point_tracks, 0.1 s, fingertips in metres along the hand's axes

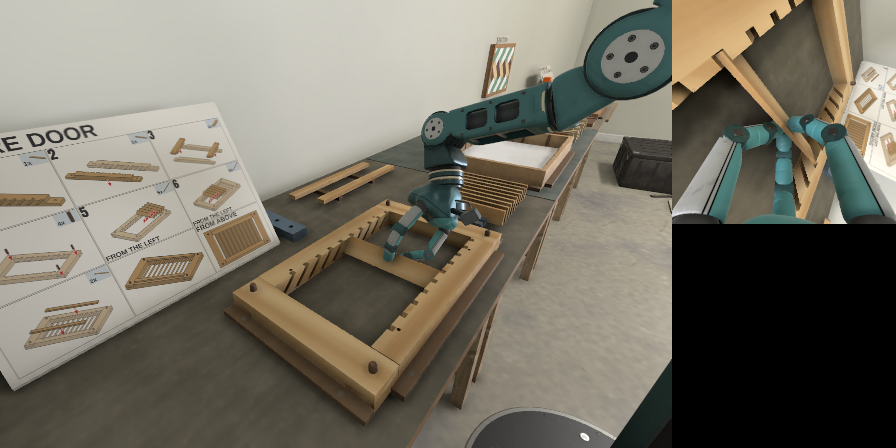R 102 57 585, -64 77 0, -76 -64 11, 2, tips 0 -7 151, 12 7 152, -6 3 150. Base. Camera 357, -2 -88 -48
0: (435.5, 203.7, 0.585)
1: (397.1, 259.1, 0.584)
2: (387.6, 251.2, 0.587)
3 thumb: (0.000, -0.007, 0.151)
4 index: (0.012, 0.007, 0.152)
5 middle: (-0.006, 0.003, 0.150)
base: (0.000, 0.000, 0.000)

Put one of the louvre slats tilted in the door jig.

0: (435.4, 203.5, 0.585)
1: (396.6, 258.7, 0.584)
2: (387.8, 251.4, 0.586)
3 thumb: (0.000, 0.004, 0.144)
4 index: (-0.007, -0.005, 0.140)
5 middle: (0.007, -0.004, 0.141)
